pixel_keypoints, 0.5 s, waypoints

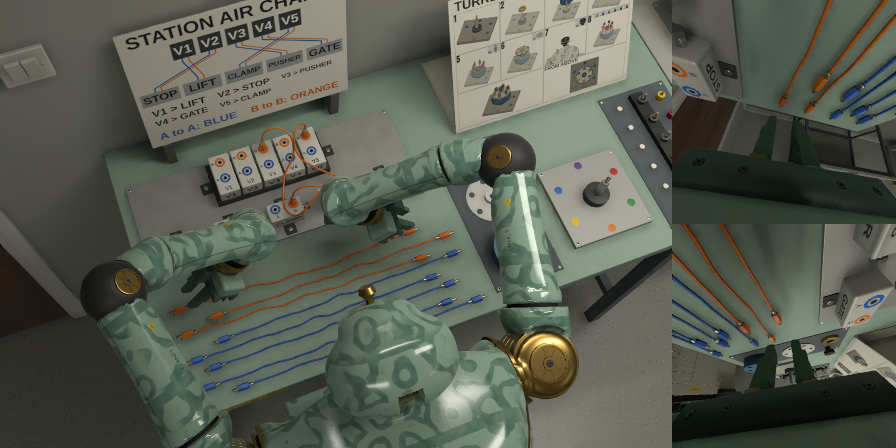R 135 -11 1519, 59 14 80, -28 -89 36, 22. L -269 133 1449, -59 55 59, 43 83 -35, 22. Base. Camera 1461, 3 -39 -92

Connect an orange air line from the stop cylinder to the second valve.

R529502522571519517563492517 L390573522353632514347602514 B500500500
